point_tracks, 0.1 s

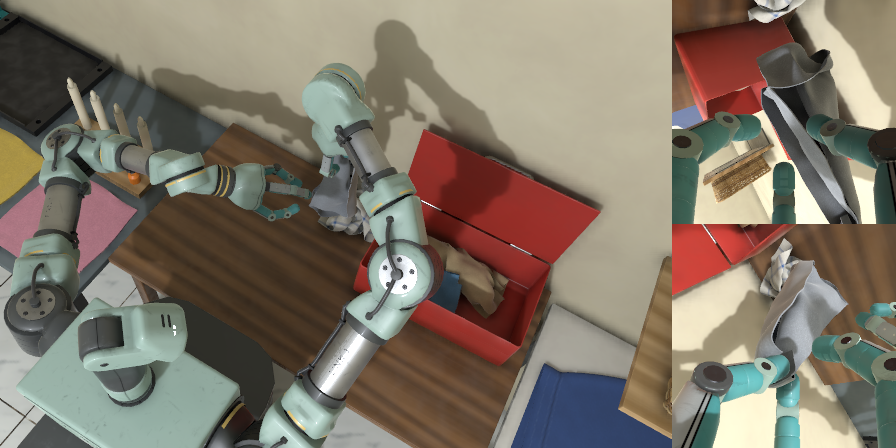R 14 -133 1099, 7 24 97, -100 1 7, 16, tips 0 -4 144, 28 16 146, -8 8 144. L -78 -59 1202, 84 13 53, -18 -85 49, 40, tips 0 28 147, 24 -14 146, -24 -14 147. Base. Camera 1232, 10 -51 -85
0: (338.3, 126.1, 0.983)
1: (352.4, 151.4, 1.098)
2: (333.1, 151.8, 1.101)
3: (0.000, -0.004, 0.144)
4: (0.028, 0.016, 0.146)
5: (-0.008, 0.008, 0.144)
10: (242.7, 184.2, 1.138)
11: (294.7, 182.1, 1.217)
12: (298.9, 206.5, 1.187)
13: (0.000, 0.028, 0.147)
14: (0.024, -0.014, 0.146)
15: (-0.024, -0.014, 0.147)
base: (0.000, 0.000, 0.000)

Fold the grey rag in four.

0: (338.4, 126.3, 0.983)
1: (348.6, 151.6, 1.098)
2: (337.0, 151.8, 1.100)
3: (0.000, 0.004, 0.139)
5: (0.001, -0.001, 0.138)
10: (249.5, 179.2, 1.148)
11: (301.6, 180.6, 1.225)
12: (304.1, 204.9, 1.195)
14: (0.025, -0.014, 0.147)
15: (-0.025, -0.014, 0.147)
